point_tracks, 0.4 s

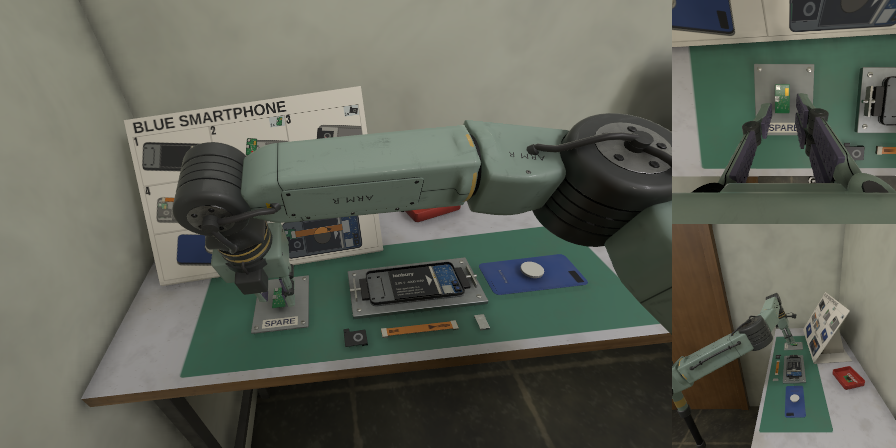R -95 104 536, 9 56 83, 99 -12 -2, 31. Camera 443, -11 -79 -60
0: (251.9, 252.3, 0.437)
1: (258.1, 291.6, 0.536)
2: (290.1, 287.8, 0.535)

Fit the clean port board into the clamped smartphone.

0: (253.6, 253.2, 0.443)
1: (258.9, 293.7, 0.541)
2: (290.7, 290.0, 0.540)
